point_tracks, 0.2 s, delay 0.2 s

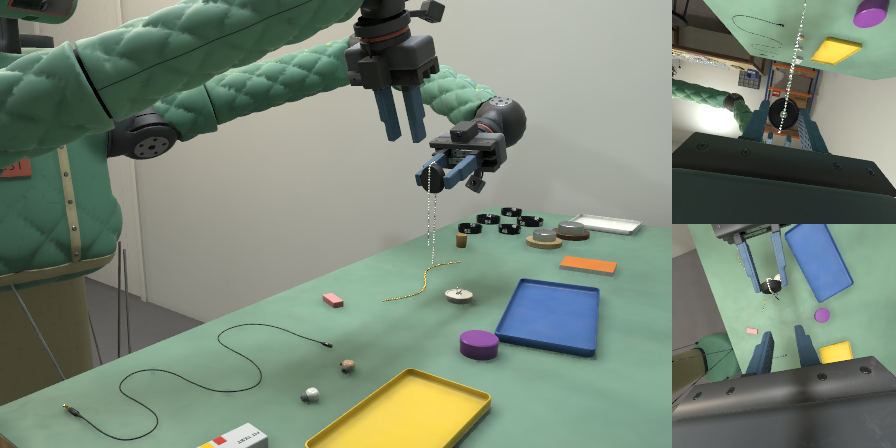R 94 -125 773, 26 84 48, 73 15 -66, 30. L 152 -69 868, -63 50 -59, 73 14 -67, 40. Camera 349, -1 -97 -23
0: (385.2, 42.1, 0.716)
1: (389.8, 129.5, 0.790)
2: (420.1, 131.1, 0.757)
10: (474.1, 143.9, 0.939)
11: (452.6, 179.1, 0.848)
12: (419.1, 175.8, 0.888)

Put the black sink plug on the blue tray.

0: (382.8, 39.0, 0.708)
1: (387.3, 127.6, 0.782)
2: (417.9, 129.2, 0.749)
10: (474.3, 144.1, 0.939)
11: (452.4, 179.2, 0.849)
12: (419.7, 176.0, 0.888)
